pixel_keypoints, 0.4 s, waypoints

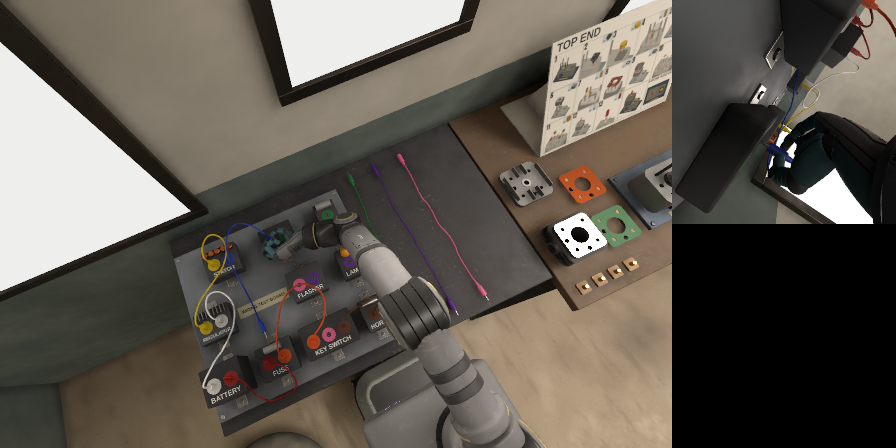R -174 33 890, -79 -37 49, -54 79 -28, 2, tips 15 28 90, 16 48 92, 6 38 54. Base. Camera 901, -6 -36 -93

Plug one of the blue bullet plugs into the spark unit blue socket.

R466547507433514505429521507t502513494i502488493m500500501 B500500500
